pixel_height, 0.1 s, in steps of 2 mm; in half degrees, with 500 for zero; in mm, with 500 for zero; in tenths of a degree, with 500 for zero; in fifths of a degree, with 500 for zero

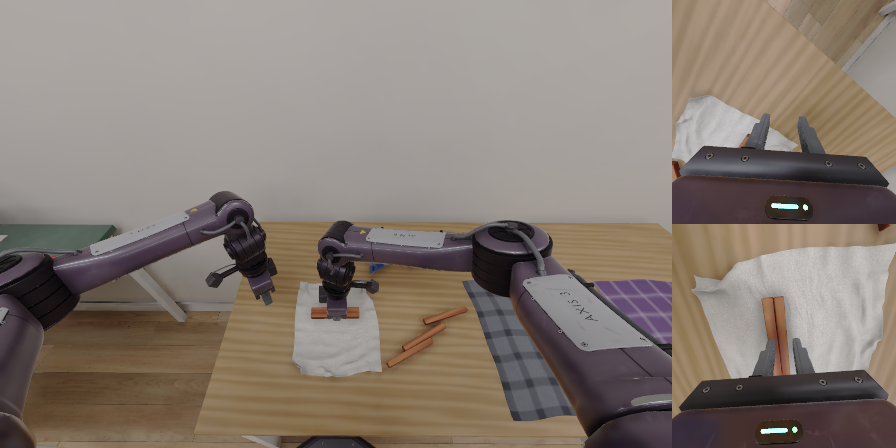R 3 676 323, 0 100 0, 1 0 -100, 24. L -190 610 343, 0 100 0, -51 0 86, 40. Base. Head 0 45. Camera 1533, 0 71 70, 100 0 0

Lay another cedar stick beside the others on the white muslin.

R340309440500497500500 L264292461500500500500 E500500
